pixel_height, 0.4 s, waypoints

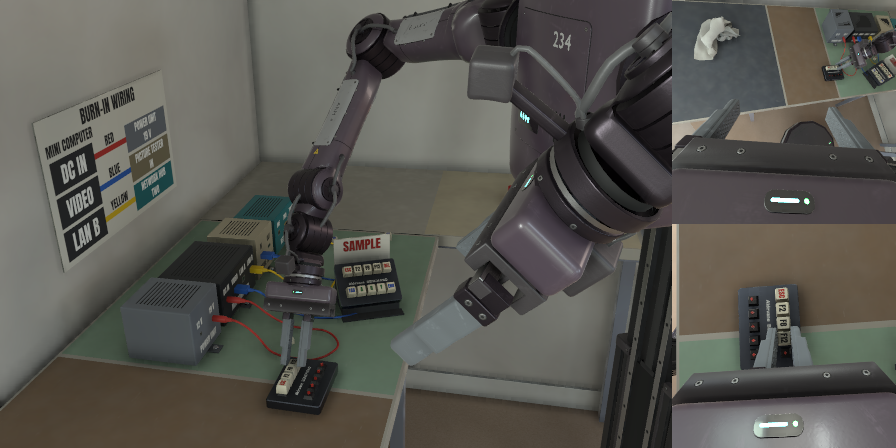R -89 645 938, -13 83 -54, -97 -1 23, 17. L 71 236 421, -53 73 43, 49 -16 86, 110. Base. Camera 687, -1 40 92, 100 3 0

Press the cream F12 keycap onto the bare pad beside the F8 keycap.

R293358042500500500515 L448291450 B500500500
